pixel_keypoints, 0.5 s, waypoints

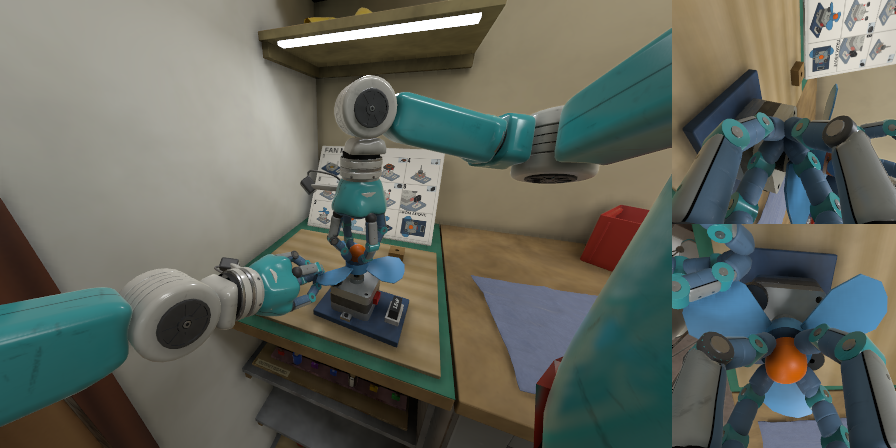R 36 47 378, 0 91 42, 92 -17 35, 23, tips 0 -17 123, 19 0 123, 0 20 122, -18 0 122. L -38 88 389, 56 3 83, -41 -86 31, 3, tips 0 8 122, 7 0 122, 0 -8 123, -7 0 122. Base. Head -44 24. Camera 1232, 0 -91 -41

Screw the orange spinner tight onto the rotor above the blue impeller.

R523431498509544483531530512t500496500i504500501m500504501r496500501 L418596502476567499480581503t500498499i497500498m500504498r503500498 B500500500 E500500
